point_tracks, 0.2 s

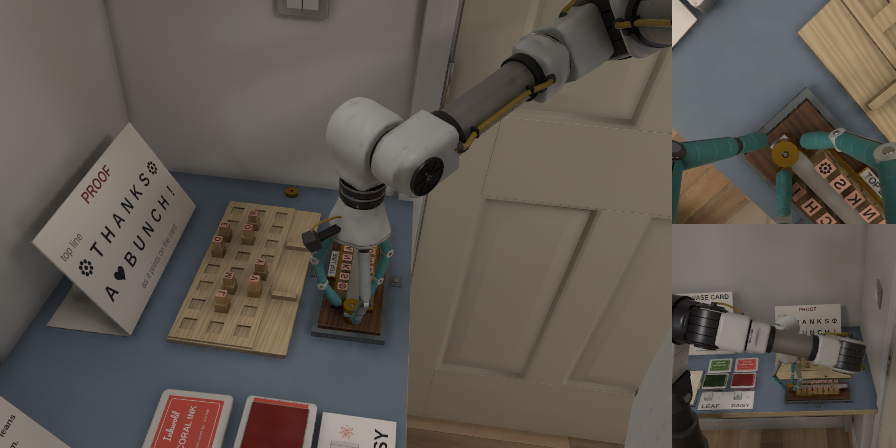R 25 122 851, -4 77 63, -17 -63 76, 35, tips 0 -24 199, 20 13 200, -21 12 199. Base. Camera 691, 5 -77 -64
0: (356.7, 244.1, 0.775)
1: (355.1, 317.4, 0.830)
2: (348.1, 290.5, 0.872)
3: (0.000, -0.024, 0.199)
4: (0.020, 0.013, 0.200)
5: (-0.021, 0.012, 0.199)
base: (0.000, 0.000, 0.000)

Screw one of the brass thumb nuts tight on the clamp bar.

0: (356.7, 244.1, 0.775)
1: (354.5, 315.0, 0.834)
2: (348.8, 292.8, 0.868)
3: (0.000, -0.020, 0.199)
4: (0.015, 0.009, 0.199)
5: (-0.017, 0.010, 0.199)
